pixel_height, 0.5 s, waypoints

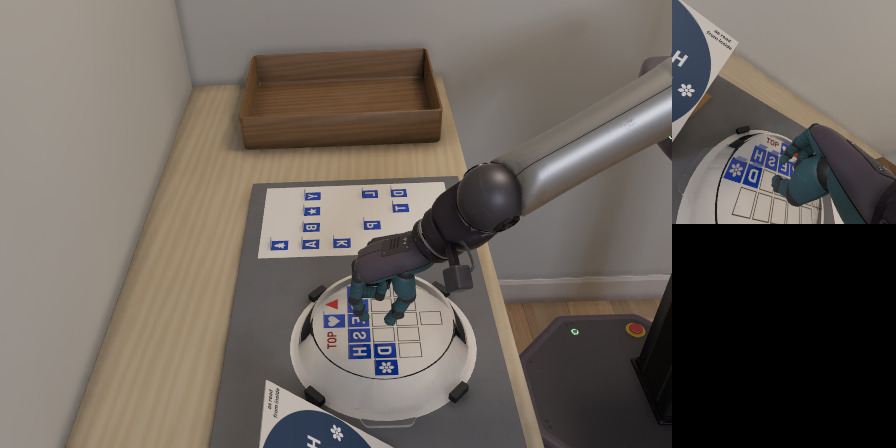R 27 650 600, -7 100 1, -98 -7 18, 9, tips 15 31 124, 15 65 126, 7 44 69, -10 41 61, -22 40 55. Base. Camera 750, -3 63 77, 100 4 0

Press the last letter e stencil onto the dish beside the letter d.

R401249101500496500496t500502500i500496499m499500504r500500503l500500503 B500500500
